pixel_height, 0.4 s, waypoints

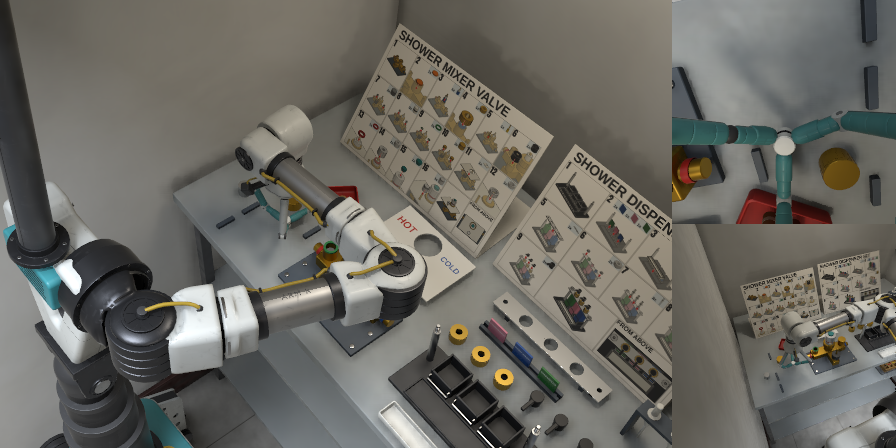R -41 1409 1083, 0 100 0, 5 0 100, 15, tips 0 -13 166, 12 7 166, -12 7 166. Camera 1417, 3 79 62, 100 -4 0

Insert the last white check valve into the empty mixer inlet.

R308230063500526500485t500503499i497498498m503498498
